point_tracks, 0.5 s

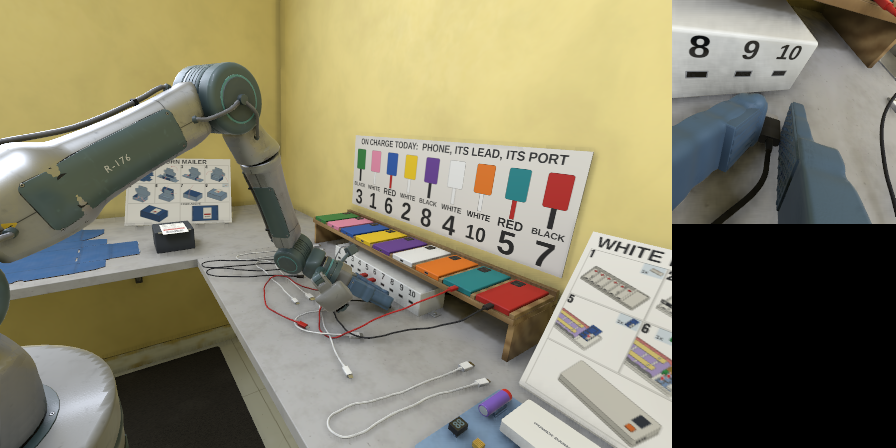R 119 185 785, 88 47 3, -4 13 -99, 14. Base. Camera 426, 4 -96 -28
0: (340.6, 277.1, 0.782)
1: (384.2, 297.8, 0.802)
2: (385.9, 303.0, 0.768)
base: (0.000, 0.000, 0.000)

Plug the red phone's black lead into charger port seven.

0: (338.7, 269.6, 0.771)
1: (383.0, 289.9, 0.792)
2: (384.8, 293.8, 0.765)
